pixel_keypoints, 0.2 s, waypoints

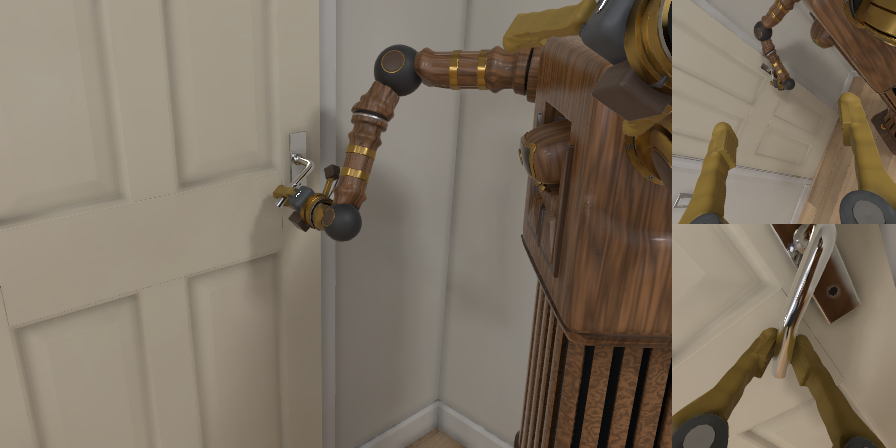R -107 -58 1335, -57 -26 78, 55 59 59, 11. L 187 -114 487, -9 -5 99, 84 54 10, 100. Camera 1403, 0 -93 -37

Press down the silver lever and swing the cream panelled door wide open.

R485481463453455471457466465 L840218504804340503679209503
